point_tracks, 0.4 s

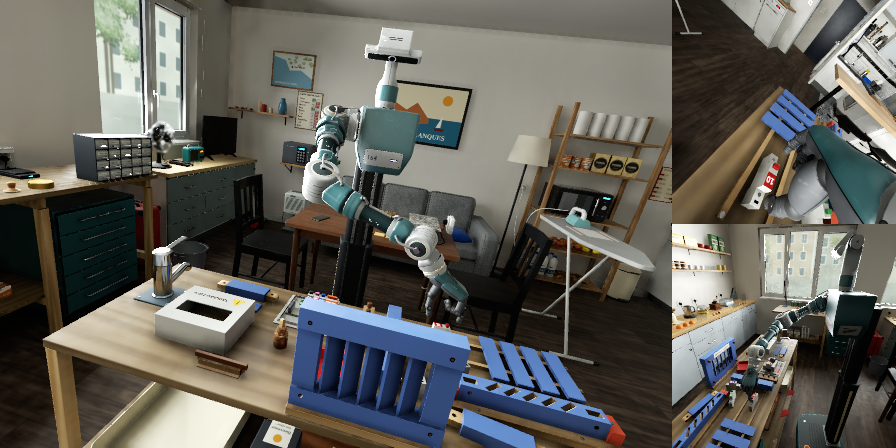R 293 247 879, -14 95 29, 98 18 -12, 42, tips 15 7 124, 15 86 125, 6 43 74, -10 40 66, -21 39 59. Base. Camera 546, 14 -95 -29
0: (454.4, 274.3, 0.844)
1: (431.8, 312.0, 0.883)
2: (455.3, 316.9, 0.875)
3: (0.015, 0.007, 0.124)
4: (0.015, 0.086, 0.125)
5: (0.006, 0.043, 0.074)
6: (-0.010, 0.040, 0.066)
7: (-0.021, 0.039, 0.059)
base: (0.000, 0.000, 0.000)

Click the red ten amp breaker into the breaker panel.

0: (450.6, 286.6, 0.855)
1: (428.3, 323.1, 0.894)
2: (451.6, 328.1, 0.886)
4: (0.015, 0.087, 0.125)
5: (0.006, 0.044, 0.074)
